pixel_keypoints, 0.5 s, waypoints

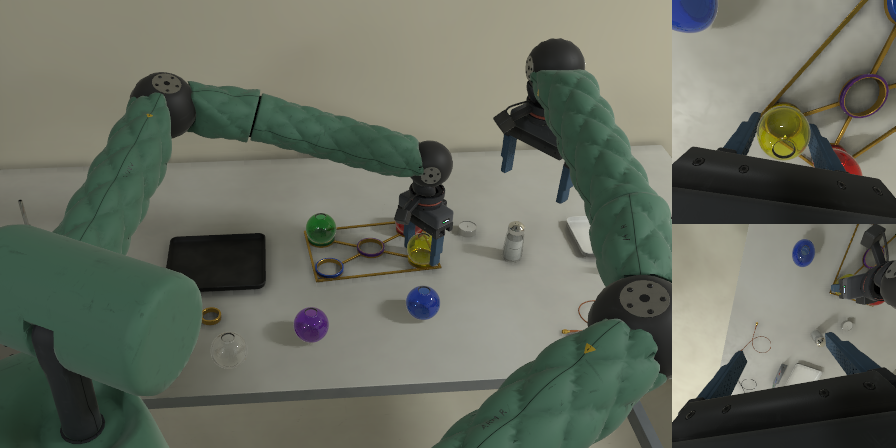R 339 -76 1343, 0 80 59, -63 -47 63, 110. L 176 54 1611, 0 80 59, -63 -46 63, 64. Camera 1030, 0 -80 -60

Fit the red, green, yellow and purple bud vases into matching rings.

R707340500726458500667409500 L588467500566519505603558496
